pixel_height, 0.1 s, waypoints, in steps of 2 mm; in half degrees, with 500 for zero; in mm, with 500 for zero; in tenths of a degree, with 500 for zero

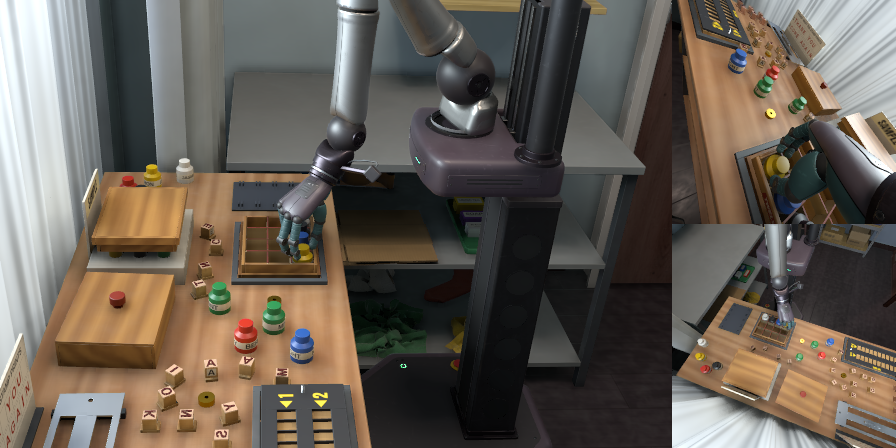R -22 836 1364, -1 100 0, -71 -1 -70, 33, tips 15 22 124, 24 70 126, 6 70 126, -10 41 60, -22 40 54. Base. Camera 1693, 2 50 87, 100 -5 0

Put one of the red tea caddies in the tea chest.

R302237439500499500500t500500500i500501500m500500500r500500504l500499504 B500500500
